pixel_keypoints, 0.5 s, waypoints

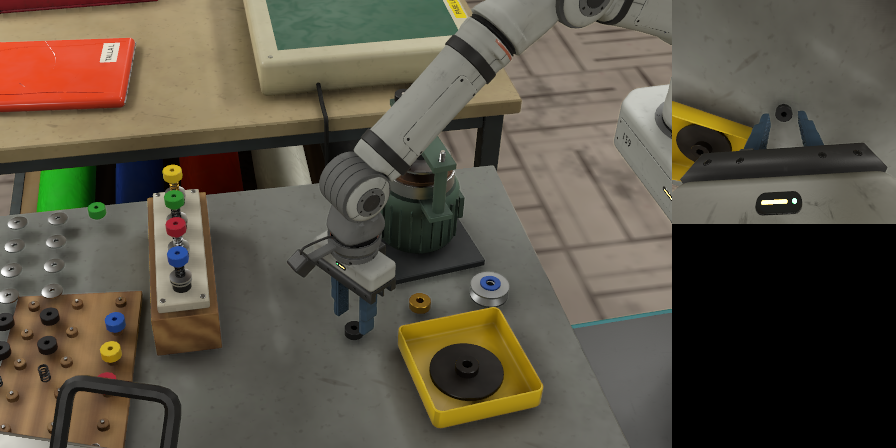R 25 126 1380, 1 77 64, -68 -46 57, 40. Base. Camera 1020, 0 -77 -64

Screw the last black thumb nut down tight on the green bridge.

R517559513532671512502637512
